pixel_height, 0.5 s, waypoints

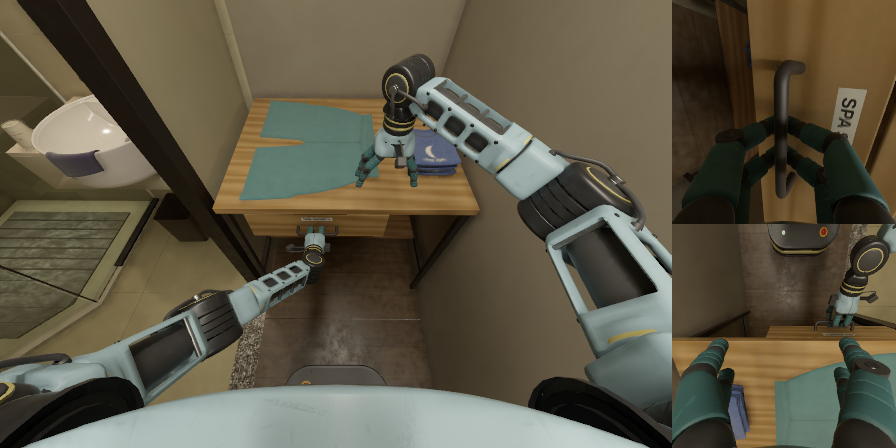R 122 417 429, 0 100 0, -100 0 0, 112, tips 19 -66 131, 19 66 131, -19 66 131, -19 -66 131. L -68 732 472, 1 50 87, 0 -87 50, 0, tips 19 2 127, 19 -6 130, -19 -6 129, -19 1 128. Base. Head 0 55. Camera 780, 0 82 57, 100 0 0

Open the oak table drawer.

R385176363 L316234048500501501500t500483488i500535472m500535472r500470474 B500500500
